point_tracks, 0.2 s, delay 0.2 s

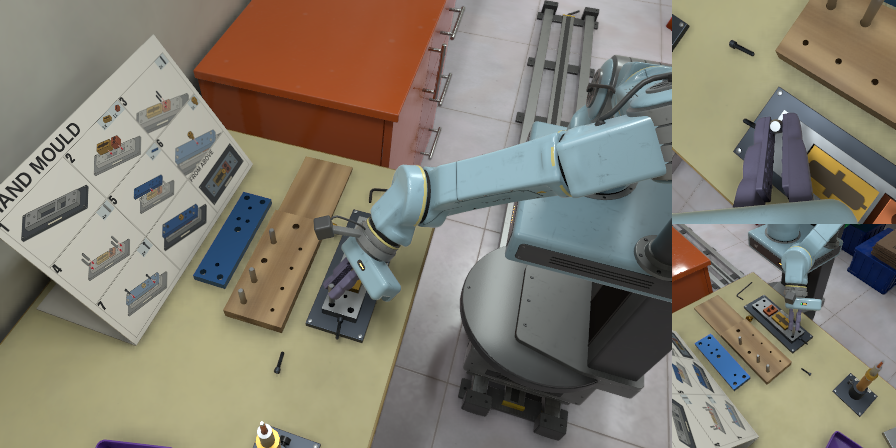R -4 94 825, -63 69 37, -43 -70 57, 8. Camera 1520, -1 -62 -79
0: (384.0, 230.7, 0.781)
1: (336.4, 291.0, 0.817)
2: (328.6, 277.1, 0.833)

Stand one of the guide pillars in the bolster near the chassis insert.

0: (383.9, 233.0, 0.785)
1: (335.0, 290.7, 0.823)
2: (329.4, 280.8, 0.834)
